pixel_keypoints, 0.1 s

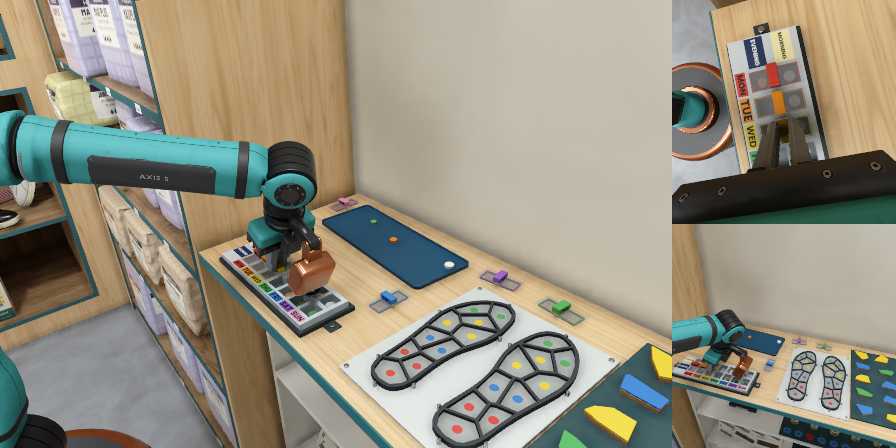R -112 72 937, -17 66 73, 81 -33 49, 13. Camera 523, -7 -89 -46

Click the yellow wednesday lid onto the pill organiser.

R446491501436557504445552497
